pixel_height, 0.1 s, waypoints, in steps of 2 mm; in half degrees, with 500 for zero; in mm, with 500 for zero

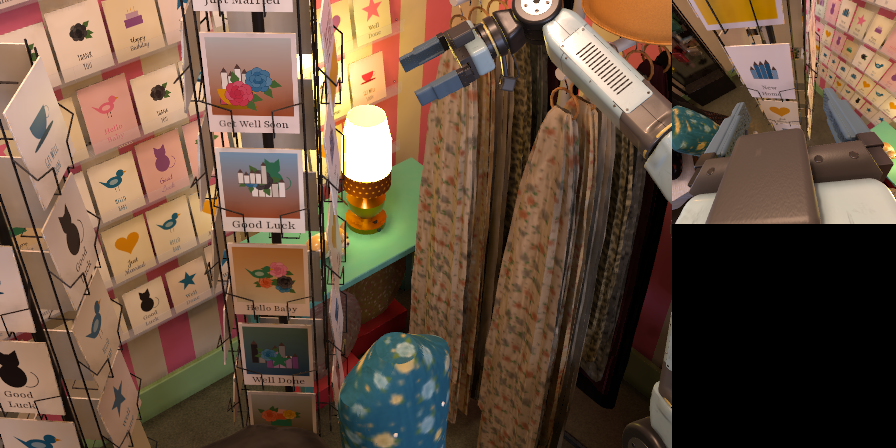R 118 819 1283, -89 43 -18, -20 0 98, 94. Camera 2389, -1 66 75, 100 2 0

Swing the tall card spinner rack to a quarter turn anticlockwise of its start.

done
